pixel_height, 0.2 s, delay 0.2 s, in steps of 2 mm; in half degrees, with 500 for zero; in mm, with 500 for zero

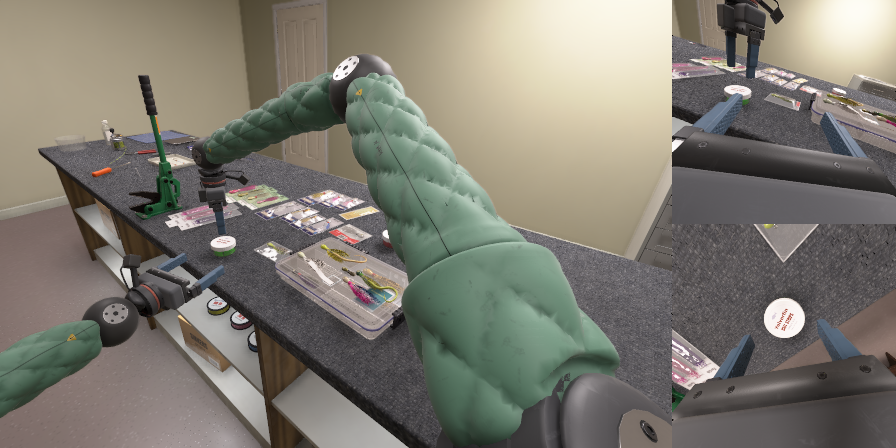R -339 431 863, 0 100 0, 35 0 -94, 88. L -318 430 639, 44 0 90, 90 0 -44, 110. Camera 1431, 0 45 89, 100 -1 0

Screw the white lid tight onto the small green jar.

R218213515500500500500 L199264501
